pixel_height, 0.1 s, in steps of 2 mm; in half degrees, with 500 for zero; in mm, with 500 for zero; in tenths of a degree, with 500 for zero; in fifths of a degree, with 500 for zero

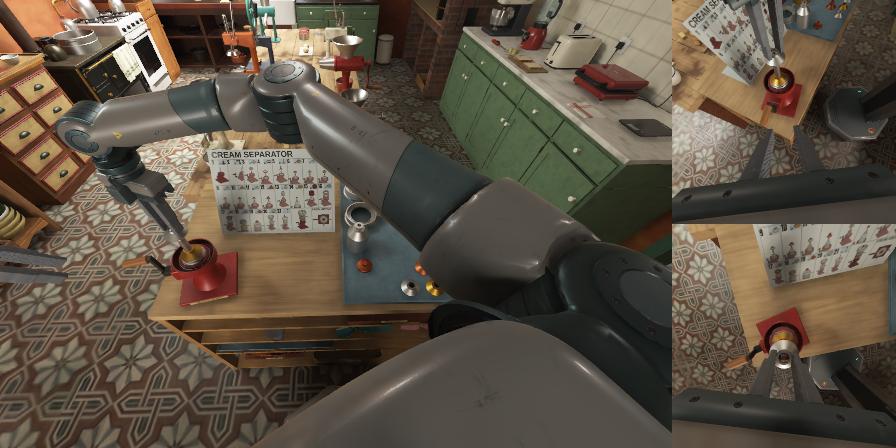R -404 488 392, 1 100 0, 95 -1 -32, 27. L -578 470 262, 40 86 30, 60 0 -80, 36. Base. Head -32 50. Camera 1602, 0 77 63, 100 0 0

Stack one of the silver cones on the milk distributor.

R176233542500500500490 L056269566 B500500500 E500500
